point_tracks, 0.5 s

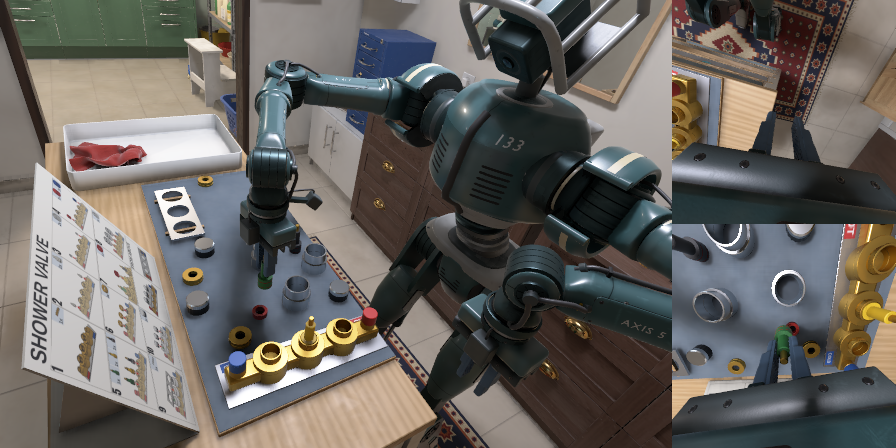R -132 78 750, -13 80 59, 63 53 -57, 16. L 204 227 593, -13 79 60, 54 56 -63, 24. Base. Camera 649, 13 -79 -59
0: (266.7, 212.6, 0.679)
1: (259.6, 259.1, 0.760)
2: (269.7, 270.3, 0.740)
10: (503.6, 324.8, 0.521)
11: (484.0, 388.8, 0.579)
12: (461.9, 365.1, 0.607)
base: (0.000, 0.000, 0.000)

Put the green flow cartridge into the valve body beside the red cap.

0: (334.4, 233.3, 0.633)
1: (320.2, 281.1, 0.713)
2: (330.2, 291.3, 0.697)
